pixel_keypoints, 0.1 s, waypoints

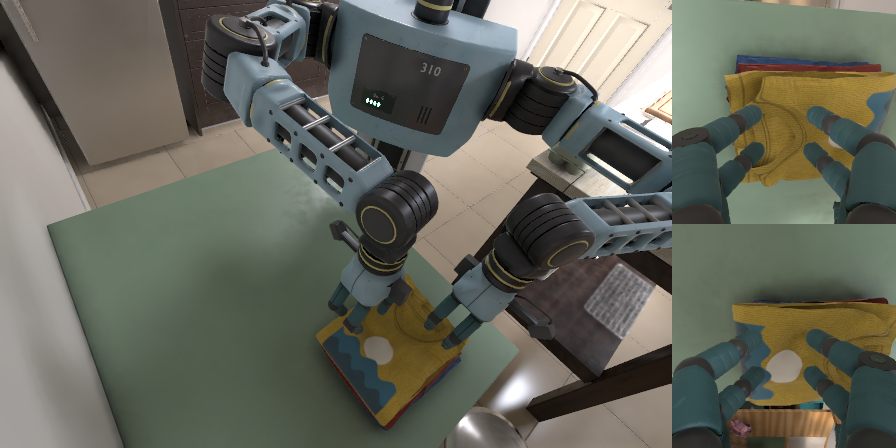R 42 132 515, -10 67 74, 76 -42 49, 35, tips 18 -26 131, 19 26 131, -19 26 131, -19 -26 131. L 180 161 528, -29 69 66, -72 29 -63, 36, tips 18 26 131, 19 -26 131, -19 -26 131, -19 26 131. Base. Camera 596, 14 -64 -76

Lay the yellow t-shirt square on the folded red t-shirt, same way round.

R535565491508645492531618490t500500500i500500500m500500500r500500500 L648564555598640544612621538t500500500i500500500m500500500r500500500 B500500500
